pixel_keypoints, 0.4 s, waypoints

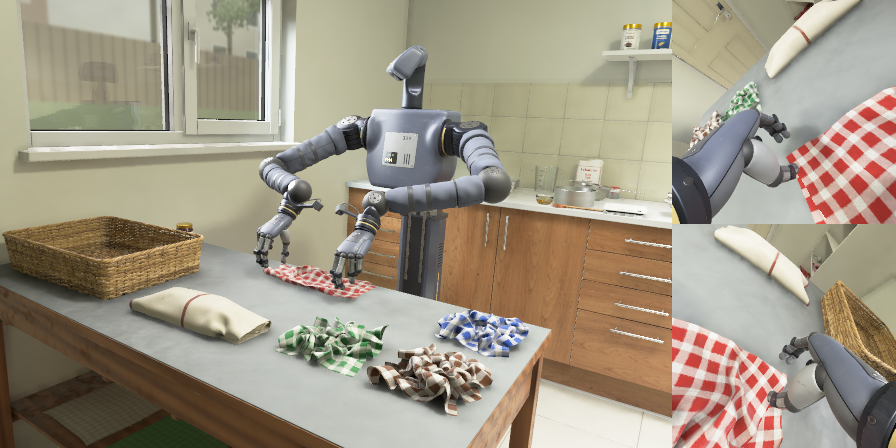R -180 107 1482, -5 98 21, -71 12 -70, 53, tips 15 13 125, 23 81 126, 6 81 126, -10 40 66, -22 39 60. L 26 149 1320, -5 98 20, 57 -14 81, 42, tips 15 -18 124, 23 -75 125, 6 -75 125, -10 -40 66, -21 -39 59. Base. Camera 463, 4 -98 -21

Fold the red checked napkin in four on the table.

R438497502446555499429560503t500500500i500501500m500500500l500500500 L510521502513585499502592505t501496500i500501500m500501500r499500500l501500500 B500500500
